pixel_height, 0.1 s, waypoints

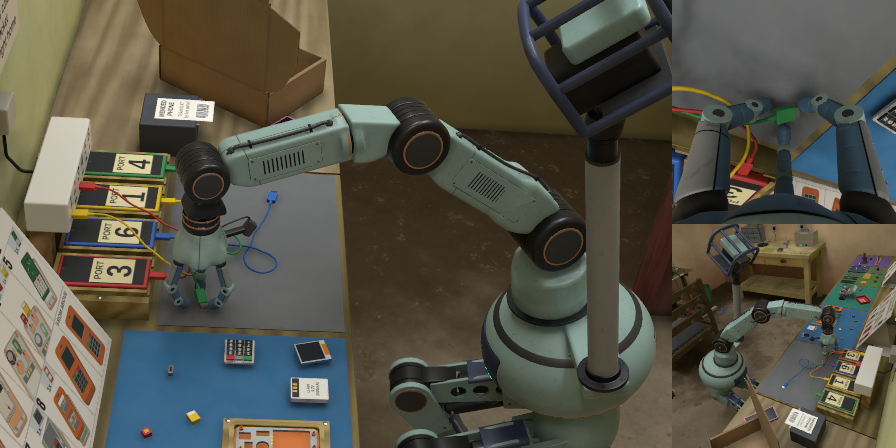R -118 1211 1356, 0 100 0, 5 0 -100, 36, tips 0 -26 147, 23 13 146, -23 13 146. Base. Camera 1227, 6 61 79, 100 -9 0

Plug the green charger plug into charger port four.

R198294016500500502487t500508500i495497500m506497500 B500500500
